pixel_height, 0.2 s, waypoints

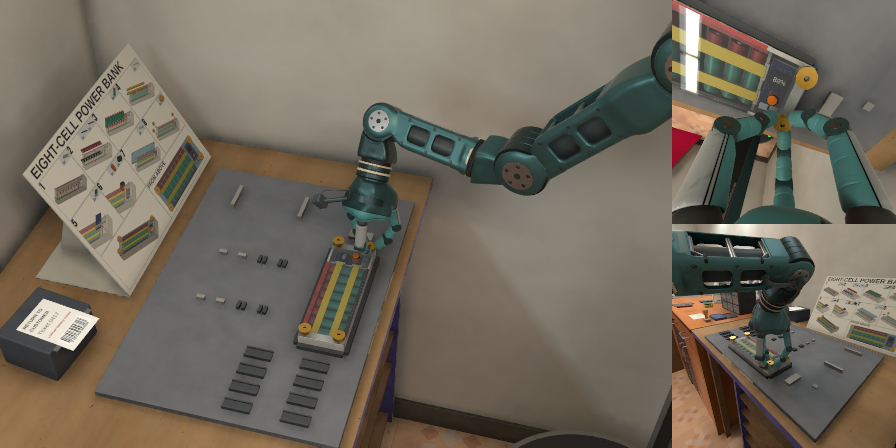R 61 1211 1235, 1 100 0, 37 -1 93, 16, tips 0 -17 152, 13 8 152, -14 8 152. Base. Camera 1267, 0 68 73, 100 0 0

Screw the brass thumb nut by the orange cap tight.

R369243057500562501485t500511495i489493494m512493493
